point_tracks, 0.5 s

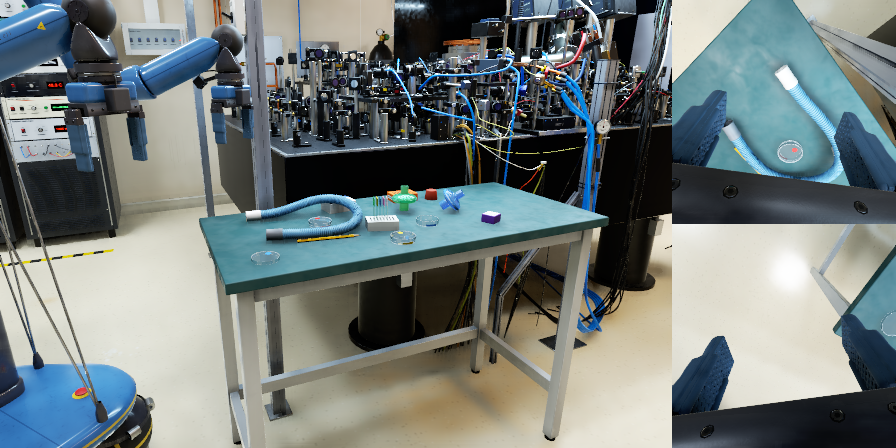R -375 -111 780, 2 95 31, 48 -28 83, 94. L -255 -222 1169, 2 95 31, 48 -28 83, 94. Base. Camera 1117, -2 -95 -31
0: (100.3, 83.1, 0.743)
1: (81.1, 163.3, 0.733)
2: (140.8, 152.1, 0.828)
10: (229.9, 85.7, 1.131)
11: (248.5, 132.5, 1.216)
12: (218.5, 138.1, 1.121)
base: (0.000, 0.000, 0.000)

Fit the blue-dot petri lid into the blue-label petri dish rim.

0: (100.7, 83.5, 0.742)
1: (81.4, 163.8, 0.733)
2: (141.1, 152.5, 0.827)
10: (230.2, 85.9, 1.130)
11: (248.7, 132.7, 1.215)
12: (218.8, 138.4, 1.121)
base: (0.026, -0.022, 0.022)
